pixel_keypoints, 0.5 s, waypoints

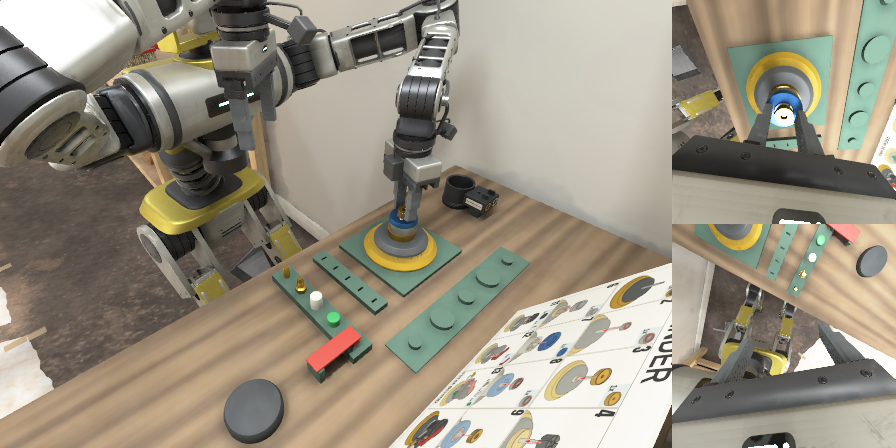R -115 -146 531, 1 78 63, -16 62 -77, 92. L 130 -30 674, 1 78 63, 37 58 -73, 32. Base. Camera 1289, -1 -78 -63

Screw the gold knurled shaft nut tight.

R409220500 L575389500581475528554475474 B500500500
